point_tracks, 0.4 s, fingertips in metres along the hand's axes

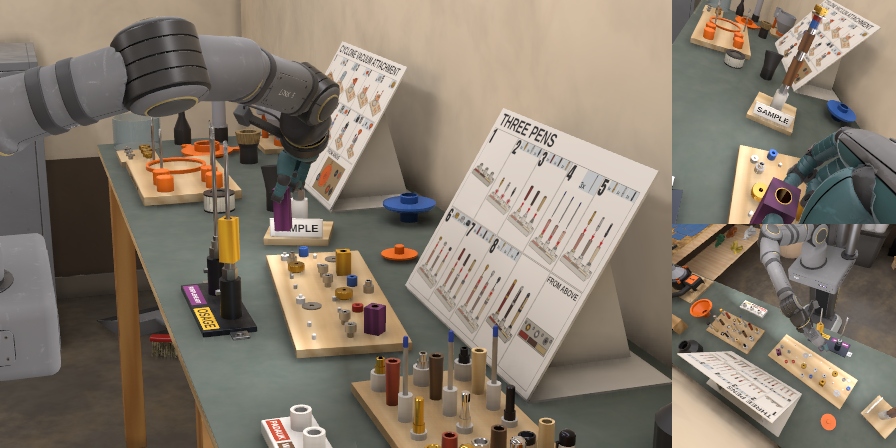R -76 -34 1583, -33 87 36, 30 -27 92, 9, tips 14 23 91, 15 53 92, 5 38 56. Base. Camera 1339, -1 -96 -28
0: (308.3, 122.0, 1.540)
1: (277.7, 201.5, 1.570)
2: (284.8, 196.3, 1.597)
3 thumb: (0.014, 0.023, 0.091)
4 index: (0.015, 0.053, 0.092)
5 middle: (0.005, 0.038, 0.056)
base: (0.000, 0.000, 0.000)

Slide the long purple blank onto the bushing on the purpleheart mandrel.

0: (289.2, 100.0, 1.521)
1: (263.1, 177.5, 1.569)
2: (272.4, 174.8, 1.585)
3 thumb: (0.014, 0.025, 0.090)
4 index: (0.016, 0.049, 0.090)
